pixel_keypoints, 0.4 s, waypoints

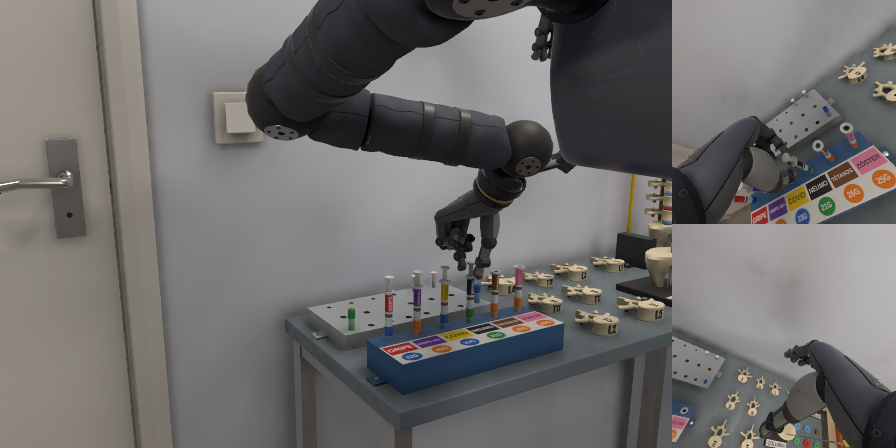R 374 -289 984, 1 98 21, -31 -19 93, 96, tips 15 -12 123, 21 106 124, 4 106 125, -13 107 122, -28 104 102. L 206 64 908, 0 96 26, 46 23 -85, 11, tips 15 -28 125, 15 -65 125, 6 -42 72, -10 -41 63, -22 -40 57. Camera 367, -2 -98 -21

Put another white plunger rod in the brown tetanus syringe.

R727134500 L632414508635532506620524510t500500500i500500500m500500501r500501502l500500501
